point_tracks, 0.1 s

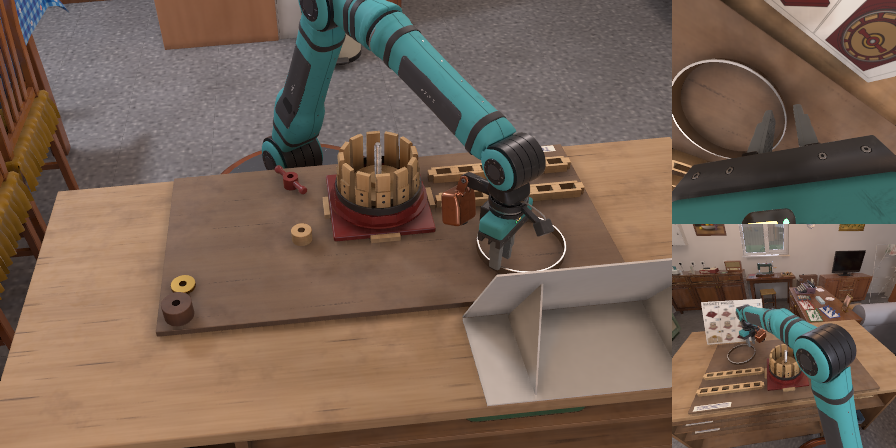R 311 63 1411, 5 75 66, -64 53 -55, 27. Camera 1049, -4 -75 -66
0: (506.0, 207.8, 1.331)
1: (505.8, 249.3, 1.424)
2: (492.8, 263.1, 1.398)

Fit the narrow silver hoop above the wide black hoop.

0: (504.7, 214.0, 1.341)
1: (504.6, 254.7, 1.434)
2: (491.7, 268.5, 1.408)
